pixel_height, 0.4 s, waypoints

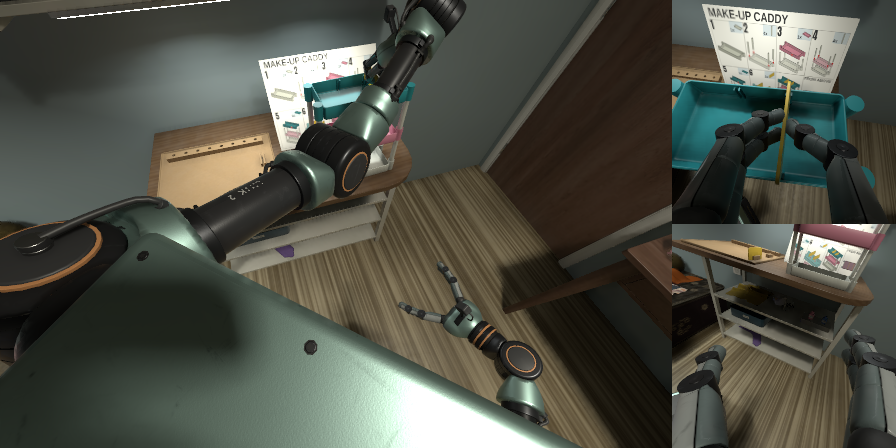R 233 641 190, -55 35 76, 74 -23 63, 126, tips 0 -75 146, 12 74 147, -12 74 147. L 101 343 665, -30 74 60, 91 4 41, 0, tips 0 8 144, 12 -6 147, -12 -7 146. Base. Camera 677, 0 86 52, 100 0 0

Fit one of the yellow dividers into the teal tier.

R423286036500500500500 L373077324t500481490i500516493m500515492 B500500500
